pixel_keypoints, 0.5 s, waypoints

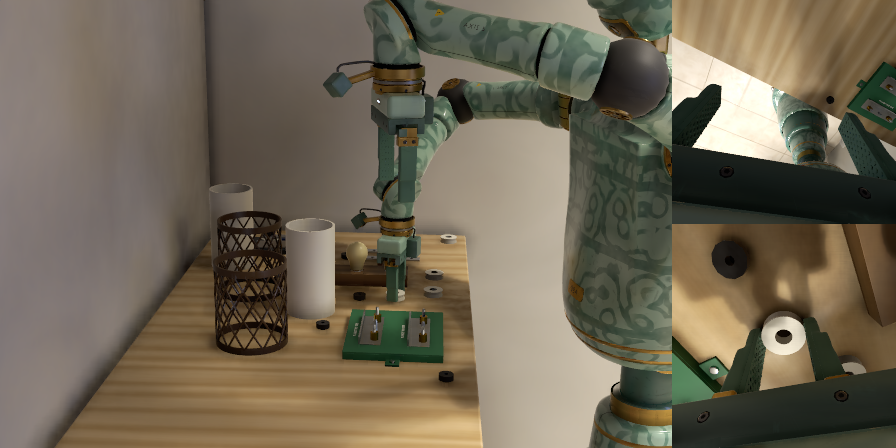R 117 132 1975, 0 96 28, 34 -26 90, 37. L 79 -56 1322, 0 96 28, -16 -27 95, 110. Base. Camera 1593, 0 -96 -28

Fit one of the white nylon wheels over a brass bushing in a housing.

R547494457544592458549580457 L560300500 B500500500
